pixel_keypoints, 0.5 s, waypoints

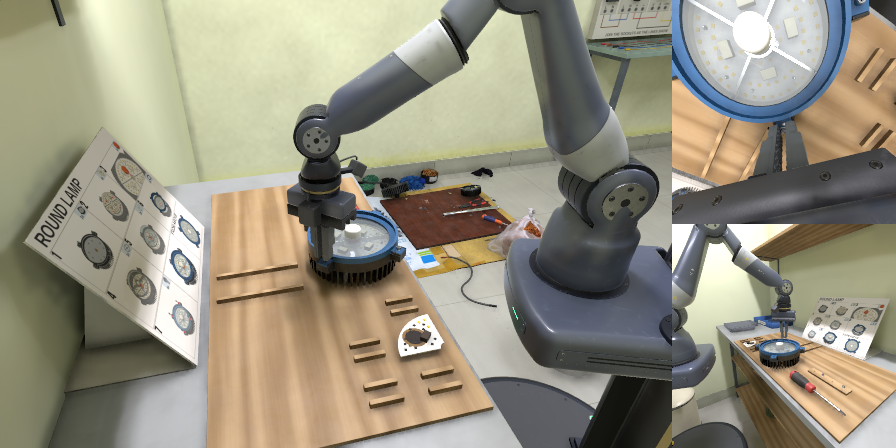R -22 49 785, 2 85 53, 85 26 -46, 8. Camera 545, -2 -85 -52

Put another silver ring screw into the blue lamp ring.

R484459507482544504491548509
